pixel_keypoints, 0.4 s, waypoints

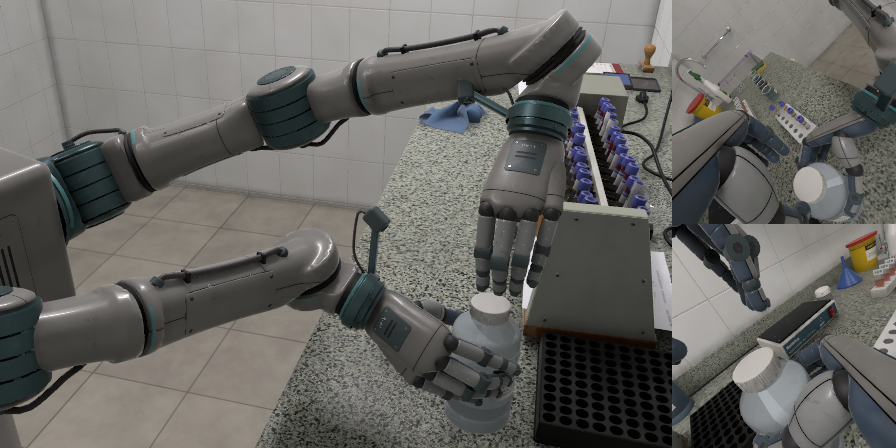R 169 138 777, 86 26 43, 28 47 -84, 67, tips 15 6 123, 21 89 123, 4 87 123, -12 87 120, -28 86 105. L 168 41 731, 0 87 48, 40 -45 80, 55, tips 15 -13 122, 21 -82 123, 4 -82 123, -12 -83 119, -27 -85 106. Camera 589, 0 -88 -48

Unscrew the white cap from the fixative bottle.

R562651501636655493665714509t502540490i499481501m500492499r500497500l500500500 L669418508664545509647603505t500500500i500500500m500500500r500500500l500500500
